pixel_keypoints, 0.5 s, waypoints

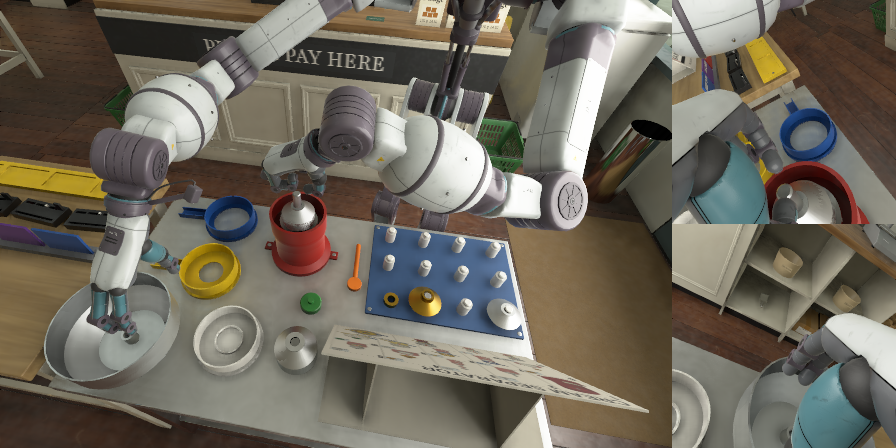R -342 130 600, -3 64 77, -34 71 -61, 107, tips 21 -6 153, 30 121 154, 6 121 155. L -85 -69 701, 3 52 85, 98 16 -13, 16, tips 24 -32 133, 26 -83 135, 9 -55 83. Camera 712, 3 -64 -77

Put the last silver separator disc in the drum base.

R284550500336565498290648503t500500500i500500500m500500500 L478371417494438430473435430t500500500i500499500m500500509
